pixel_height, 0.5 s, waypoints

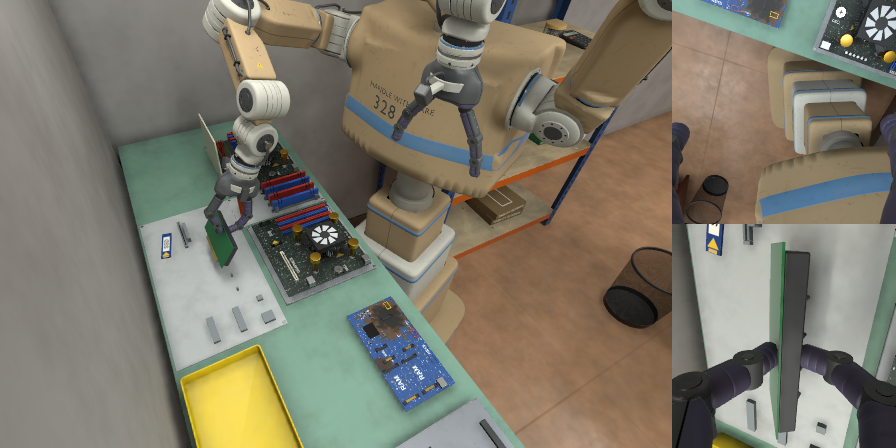R -229 630 605, -37 91 -20, 80 42 42, 8, tips 0 -10 145, 0 15 144. L 175 367 543, 0 100 0, -76 0 65, 126, tips 0 75 146, 0 -74 147. Base. Camera 719, 2 71 71, 100 -3 0

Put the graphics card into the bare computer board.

R248229103513500476492t500539470i500448454 L434149352 B500500500
